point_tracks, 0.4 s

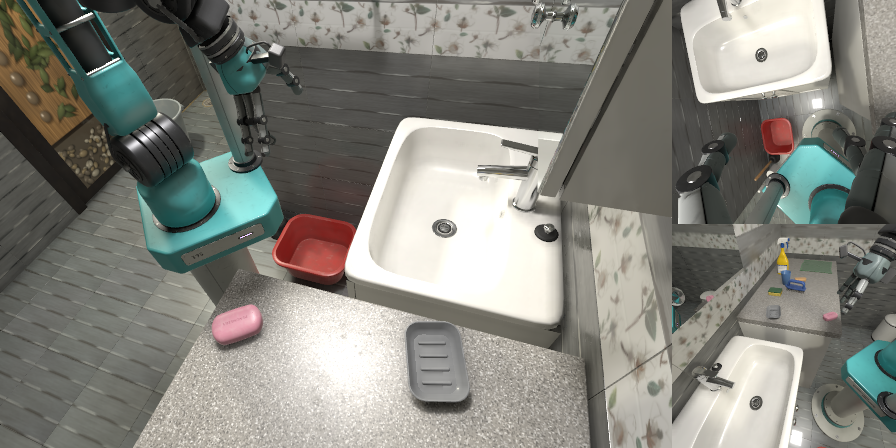R -86 -181 601, 49 47 74, -37 88 -31, 88, tips 0 -52 122, 19 85 110, 0 51 124, -19 85 110. Camera 1518, -10 -64 -76
0: (230.2, 50.8, 0.512)
1: (295.2, 85.5, 0.618)
2: (267.5, 137.7, 0.584)
3: (0.000, -0.052, 0.122)
4: (0.019, 0.085, 0.110)
5: (0.000, 0.051, 0.124)
6: (-0.019, 0.085, 0.110)

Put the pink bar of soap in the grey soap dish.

0: (187.2, 123.6, 0.501)
1: (258.2, 139.3, 0.608)
2: (245.8, 194.4, 0.571)
3: (0.000, -0.049, 0.122)
4: (0.019, 0.086, 0.108)
5: (0.000, 0.045, 0.124)
6: (-0.019, 0.086, 0.108)
